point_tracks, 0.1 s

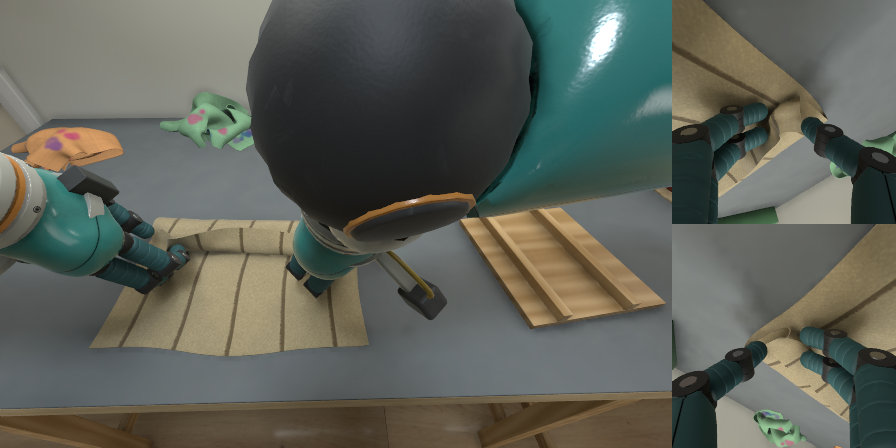R 6 26 306, -3 25 97, -70 69 -20, 27, tips 0 -23 145, 12 21 147, -12 22 146. L -204 23 310, 0 23 97, -71 -69 16, 28, tips 0 23 145, 12 -22 147, -12 -22 146. Base. Head 0 45. Camera 265, 0 -71 -71
0: (348.2, 217.3, 0.190)
1: (354.8, 231.8, 0.311)
2: (325.0, 261.8, 0.301)
3: (0.000, -0.023, 0.145)
4: (0.012, 0.021, 0.147)
5: (-0.012, 0.022, 0.146)
10: (43.9, 216.1, 0.194)
11: (140.4, 228.6, 0.314)
12: (166.2, 258.4, 0.307)
13: (0.000, 0.023, 0.145)
14: (0.012, -0.022, 0.147)
15: (-0.012, -0.022, 0.146)
base: (0.000, 0.000, 0.000)
head: (-0.002, 0.785)

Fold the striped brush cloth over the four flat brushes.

0: (351.7, 208.1, 0.184)
1: (357.8, 230.6, 0.305)
2: (325.9, 262.5, 0.293)
3: (0.000, -0.024, 0.145)
4: (0.012, 0.023, 0.147)
5: (-0.012, 0.023, 0.146)
10: (30.7, 205.9, 0.187)
11: (133.4, 226.7, 0.307)
12: (160.0, 258.4, 0.298)
13: (0.000, 0.025, 0.145)
14: (0.012, -0.023, 0.147)
15: (-0.012, -0.023, 0.146)
head: (-0.005, 0.784)
